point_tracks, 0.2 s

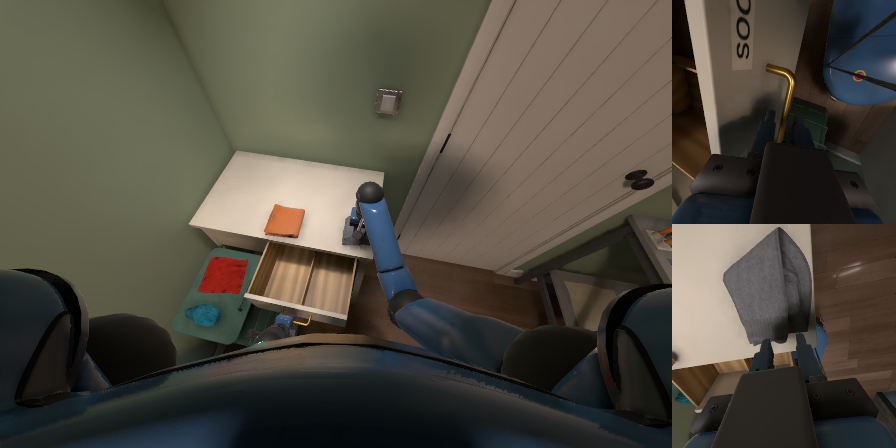R 96 34 831, 0 53 85, 98 18 -10, 34. L -165 361 824, 8 14 99, -18 97 -12, 26. Base. Head 1 58. Camera 1649, 0 -53 -85
0: (364.6, 213.9, 0.729)
1: (353.6, 230.7, 0.834)
2: (368.1, 233.4, 0.828)
10: (279.4, 332.1, 0.706)
11: (288.8, 327.5, 0.821)
12: (291.4, 314.7, 0.827)
base: (0.000, 0.000, 0.000)
head: (0.024, 1.013)

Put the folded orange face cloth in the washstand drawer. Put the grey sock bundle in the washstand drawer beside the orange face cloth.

0: (364.6, 214.0, 0.728)
1: (353.6, 230.7, 0.833)
2: (368.1, 233.4, 0.828)
10: (276.4, 335.8, 0.682)
11: (286.5, 330.7, 0.797)
12: (289.2, 317.5, 0.803)
